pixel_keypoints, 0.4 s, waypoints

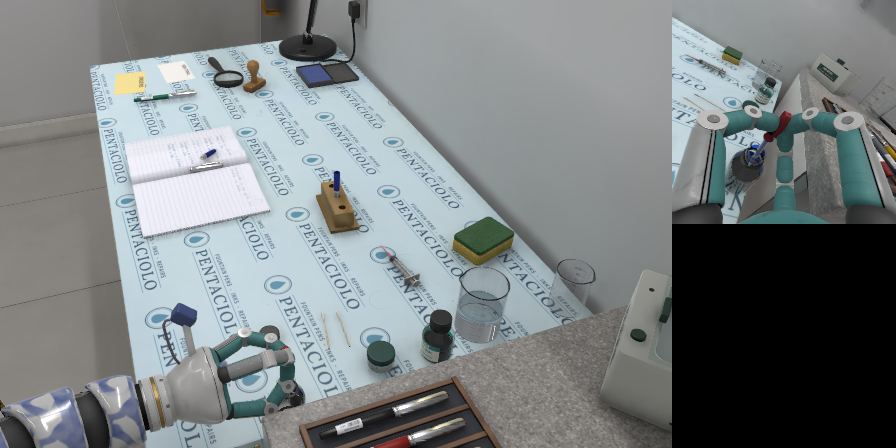R -53 164 758, 91 -22 36, 42 56 -71, 4, tips 0 -14 132, 8 5 131, -6 5 131. Camera 723, 0 -79 -62

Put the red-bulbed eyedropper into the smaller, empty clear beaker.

R362757515454703512460721517t500506497i495496496m502494498
